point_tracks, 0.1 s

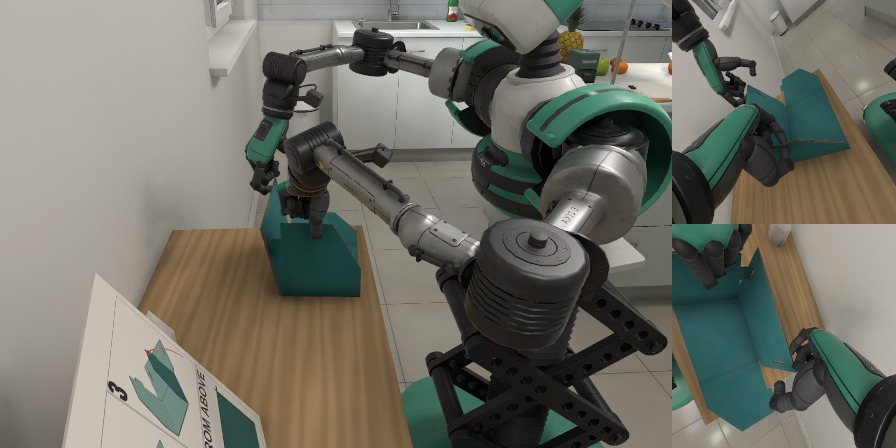R -103 -81 1017, 30 69 66, -73 61 -31, 28, tips 16 17 106, 16 78 108, 6 44 75, -10 40 66, -21 39 60. L -38 17 866, -1 88 48, 21 47 -86, 0, tips 17 -33 106, 20 -48 105, 7 -45 62, -10 -43 56, -22 -42 50. Base. Camera 555, 1 -88 -48
0: (259.8, 134.4, 0.938)
1: (292.5, 175.6, 1.025)
2: (274.2, 189.8, 1.010)
3: (0.016, 0.017, 0.106)
4: (0.016, 0.078, 0.108)
5: (0.006, 0.044, 0.075)
6: (-0.010, 0.040, 0.066)
7: (-0.021, 0.039, 0.060)
10: (311.6, 167.6, 0.808)
11: (313.4, 236.0, 0.857)
12: (311.4, 230.3, 0.875)
13: (0.017, -0.033, 0.106)
14: (0.020, -0.048, 0.105)
15: (0.007, -0.045, 0.062)
16: (-0.010, -0.043, 0.056)
17: (-0.022, -0.042, 0.050)
base: (0.000, 0.000, 0.000)

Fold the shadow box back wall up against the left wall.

0: (259.2, 134.8, 0.939)
1: (291.8, 176.1, 1.025)
2: (274.0, 189.9, 1.011)
3: (0.016, 0.017, 0.107)
4: (0.016, 0.075, 0.107)
5: (0.006, 0.043, 0.074)
6: (-0.010, 0.041, 0.066)
10: (310.6, 172.8, 0.814)
11: (312.9, 240.5, 0.863)
12: (310.8, 234.8, 0.880)
13: (0.018, -0.041, 0.100)
14: (0.023, -0.037, 0.098)
17: (-0.021, -0.041, 0.051)
